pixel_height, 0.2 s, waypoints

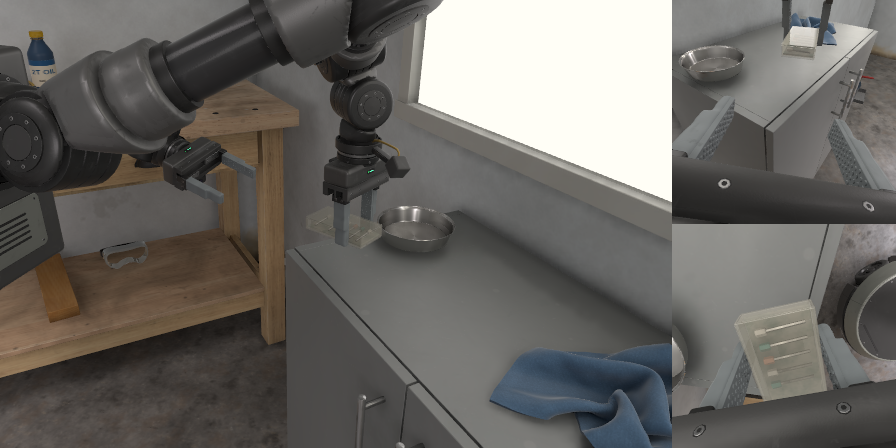R 42 396 771, 0 100 -1, -61 -1 -79, 57. L -176 385 925, 87 23 -44, -49 18 -85, 86. Camera 503, 1 45 89, 100 -3 0

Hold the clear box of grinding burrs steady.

R337212112501479500490 L248188111486488491496
